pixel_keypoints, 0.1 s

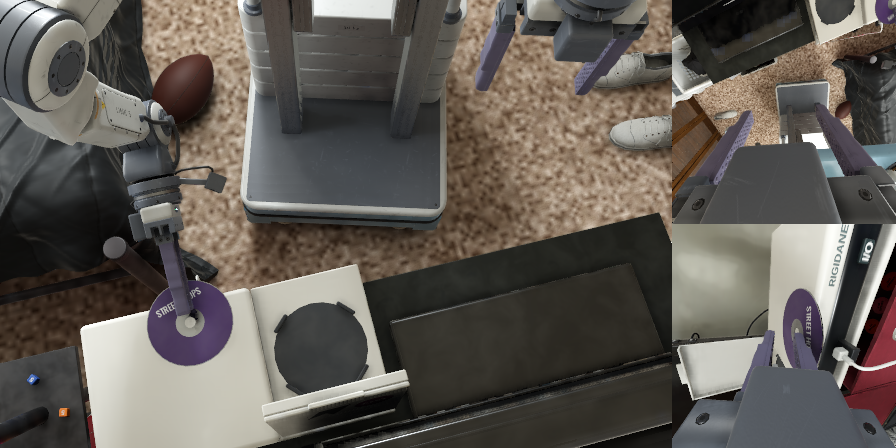R -207 109 917, 22 97 5, -9 -3 100, 24. L 181 -132 616, -1 29 96, -100 -4 0, 80. Camera 1025, 1 -29 -96

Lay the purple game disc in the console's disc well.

R325466509342596499347592504 L743164500
